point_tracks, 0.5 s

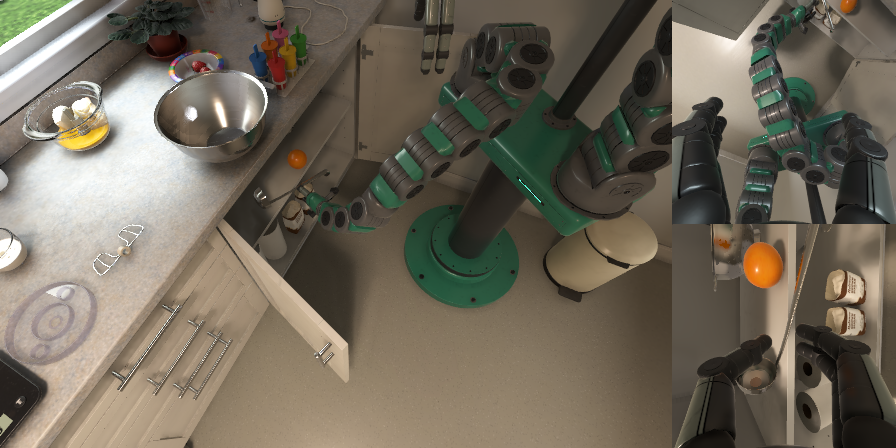R -113 -108 1209, -49 -39 77, 53 57 63, 26, tips 0 -22 145, 12 21 146, -12 21 147. L 154 -320 578, 4 50 87, -3 -87 50, 126, tips 0 75 145, 12 -74 147, -12 -74 147. Camera 1395, -4 -50 -87
0: (318.7, 204.7, 1.116)
1: (299.5, 188.8, 1.195)
2: (307.0, 196.9, 1.223)
3: (0.000, -0.022, 0.145)
4: (0.012, 0.021, 0.146)
5: (-0.012, 0.021, 0.147)
10: (441.6, -48.3, 0.474)
11: (418.4, 11.7, 0.615)
12: (432.4, 62.5, 0.542)
13: (0.000, 0.075, 0.145)
14: (0.012, -0.074, 0.147)
15: (-0.012, -0.074, 0.147)

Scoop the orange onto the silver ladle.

0: (322.6, 201.6, 1.152)
1: (305.9, 183.1, 1.228)
2: (310.7, 192.8, 1.258)
3: (0.000, -0.022, 0.146)
